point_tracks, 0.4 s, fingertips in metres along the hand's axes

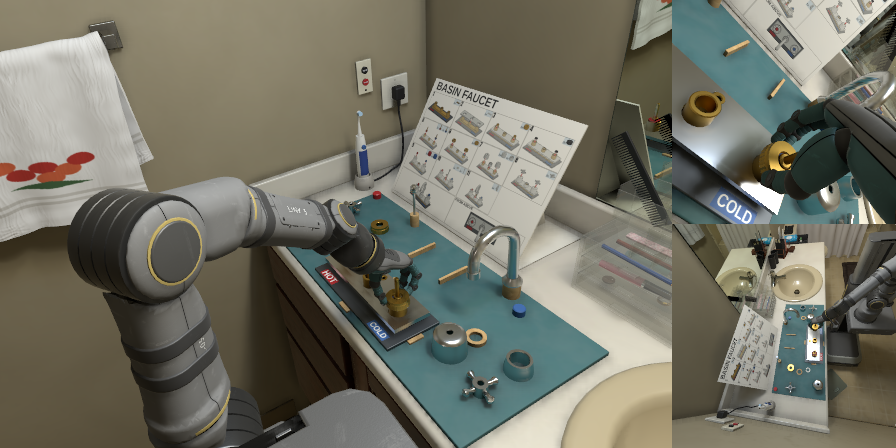R 99 120 826, 11 83 55, 89 -33 32, 30, tips 10 19 104, 21 58 105, 7 65 105. Base. Camera 630, -11 -83 -54
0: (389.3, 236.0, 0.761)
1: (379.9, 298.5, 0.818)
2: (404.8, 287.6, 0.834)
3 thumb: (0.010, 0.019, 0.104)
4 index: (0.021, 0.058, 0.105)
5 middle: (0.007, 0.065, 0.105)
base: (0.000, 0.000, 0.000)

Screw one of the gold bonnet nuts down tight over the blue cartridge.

0: (391.6, 236.1, 0.759)
1: (389.9, 295.4, 0.822)
2: (400.2, 291.4, 0.827)
3 thumb: (0.020, 0.058, 0.087)
4 index: (0.017, 0.037, 0.098)
5 middle: (0.005, 0.040, 0.096)
